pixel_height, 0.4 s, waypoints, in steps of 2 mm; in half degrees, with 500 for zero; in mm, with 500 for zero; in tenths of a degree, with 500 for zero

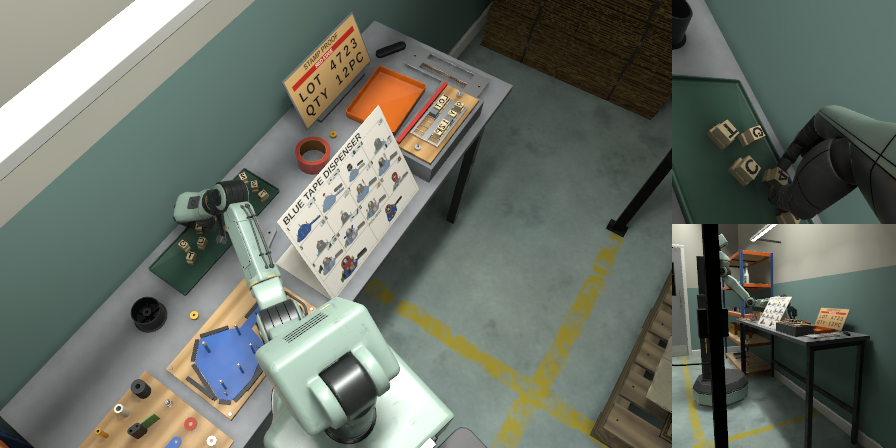R -405 1414 811, -2 98 21, -99 -6 15, 10, tips 19 36 148, 21 77 150, 8 54 77, -13 50 69. Base. Camera 2296, -2 87 50, 100 2 0

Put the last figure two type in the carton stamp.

R197222446500500500501t501499500m499500509r500498510 B500500500
